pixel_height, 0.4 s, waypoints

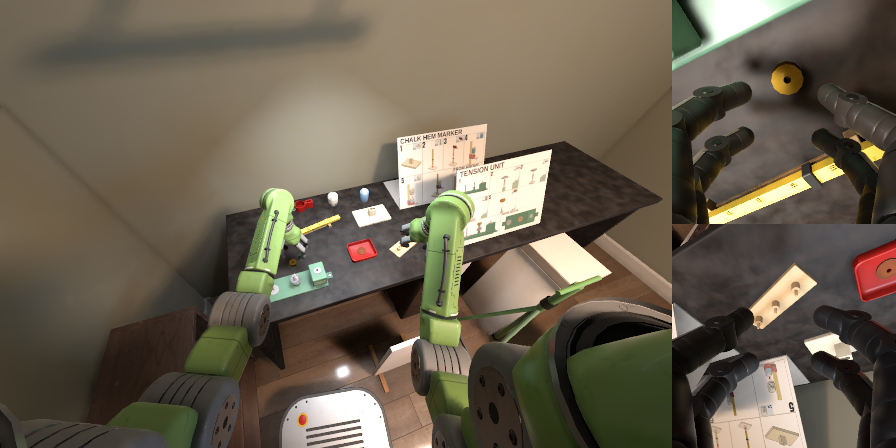R 248 597 434, 5 92 39, -99 0 13, 39, tips 18 -28 147, 18 28 147, -18 28 146, -18 -27 146. L -156 720 470, 3 100 1, -99 3 13, 44, tips 18 30 147, 18 -30 147, -18 -30 146, -18 30 146. Base. Head -8 50. Camera 777, 0 77 64, 100 0 0

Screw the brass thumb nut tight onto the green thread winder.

R416239181500500500499t500501500i500500500m500499500r500500500 L293257014499494503501t500499500i500500500m500500500r500500500 B500500500
